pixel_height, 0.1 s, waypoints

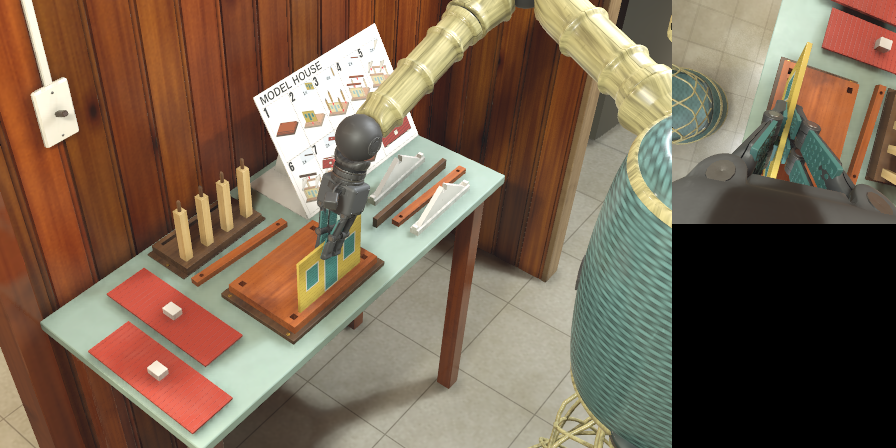R -12 1160 1232, -24 93 -28, -77 0 64, 5. Camera 1302, 0 67 75, 100 0 0

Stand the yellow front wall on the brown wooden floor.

R327247140500500499510
